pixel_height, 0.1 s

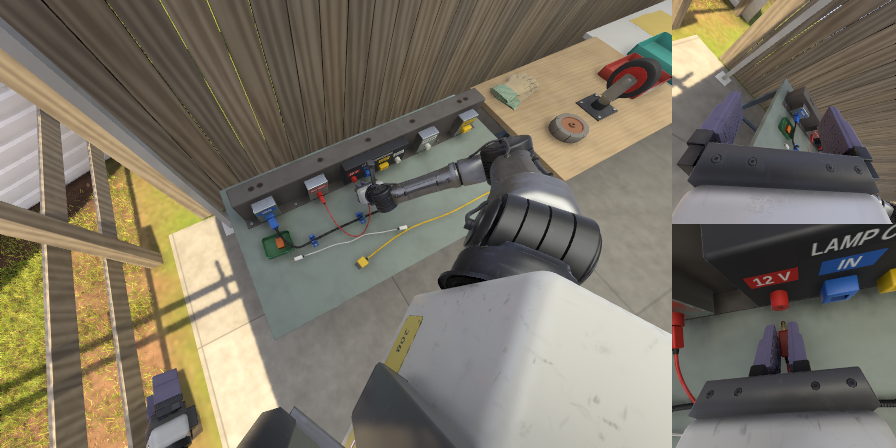R 100 771 453, -33 70 64, 89 0 46, 13. L -361 557 -151, -52 24 82, 49 -70 52, 94. Base. Head -57 69. Camera 838, 0 93 36, 100 0 0

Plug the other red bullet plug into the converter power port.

R360186067500500500487 L161389280 B500500500 E501500
